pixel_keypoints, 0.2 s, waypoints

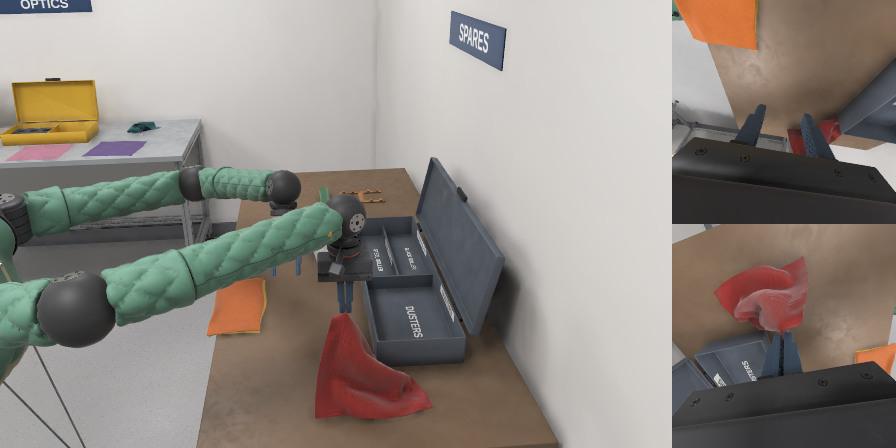R 20 173 1237, 2 91 42, -100 3 -3, 3. L -125 117 1459, 3 100 -4, 100 -3 2, 50. Base. Camera 1686, -2 -91 -42

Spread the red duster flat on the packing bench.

R502524485510600486495601485 L449493510464563503436564502 B500500500
